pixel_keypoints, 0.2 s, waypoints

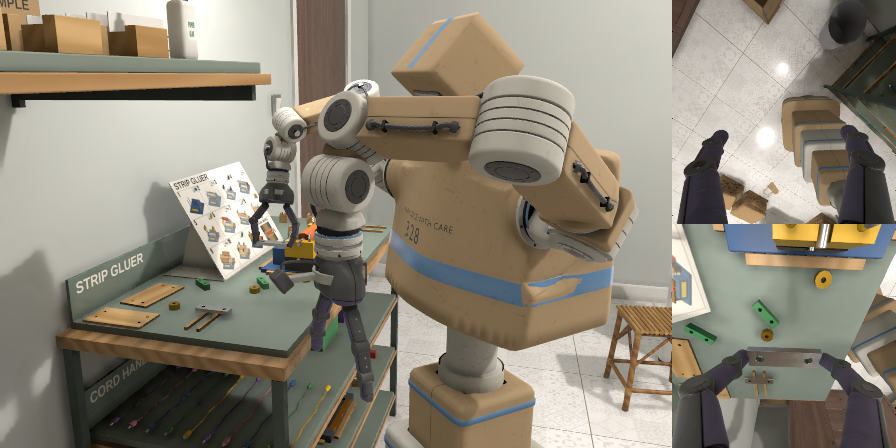R -161 42 1526, -7 100 -2, 96 6 -29, 78, tips 0 -48 146, 0 47 147. L 5 180 766, 1 97 24, -42 -22 88, 126, tips 0 75 146, 0 -74 147. Base. Camera 1354, -1 -97 -24

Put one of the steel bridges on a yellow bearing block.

R451441525434507524463509527t500515499i500479498 L502574500480673500529745500 B500500500
